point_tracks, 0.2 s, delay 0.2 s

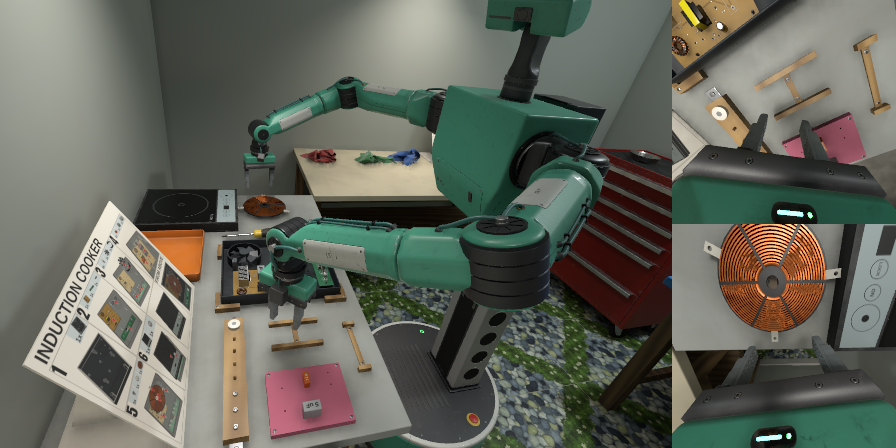R -301 -157 1373, -12 86 50, -91 11 -41, 80. L -111 206 770, -13 85 50, 90 31 -31, 48. Base. Camera 661, 12 -86 -50
0: (258.5, 153.7, 1.313)
1: (270.7, 182.2, 1.394)
2: (245.2, 183.8, 1.353)
10: (287.4, 274.4, 0.710)
11: (297.7, 323.2, 0.760)
12: (271.2, 311.0, 0.780)
base: (0.000, 0.000, 0.000)

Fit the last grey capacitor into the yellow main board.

0: (258.6, 153.6, 1.313)
1: (270.8, 182.1, 1.394)
2: (245.2, 183.7, 1.353)
10: (304.2, 309.8, 0.630)
11: (316.7, 356.4, 0.692)
12: (282.4, 352.4, 0.690)
